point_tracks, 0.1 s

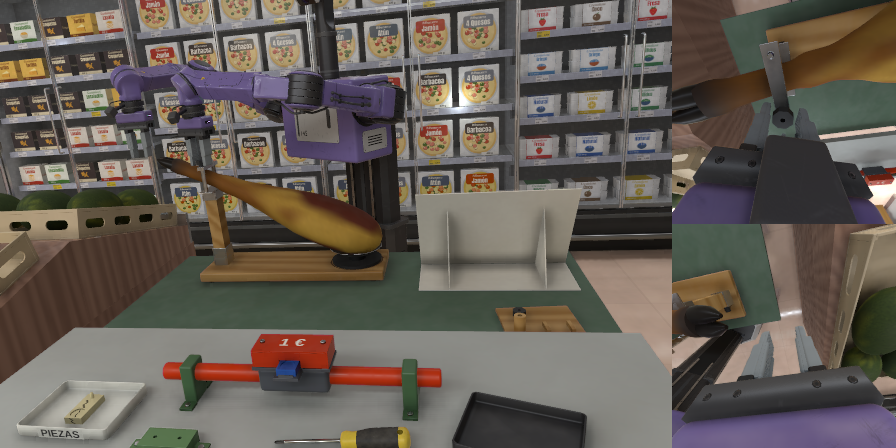R -584 -213 1596, 9 95 28, -98 3 20, 33. L -377 -176 1490, 9 95 29, 85 8 -52, 37. Base. Camera 1383, -9 -95 -29
0: (132.4, 111.5, 1.561)
1: (148.4, 151.6, 1.590)
2: (132.4, 152.6, 1.601)
10: (193.0, 116.7, 1.455)
11: (207.7, 160.2, 1.475)
12: (192.9, 159.9, 1.505)
base: (0.000, 0.000, 0.000)

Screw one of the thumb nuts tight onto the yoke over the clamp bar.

0: (132.4, 111.6, 1.561)
1: (148.5, 151.6, 1.590)
2: (132.4, 152.7, 1.601)
10: (192.8, 116.4, 1.454)
11: (210.3, 158.7, 1.490)
12: (189.8, 160.7, 1.489)
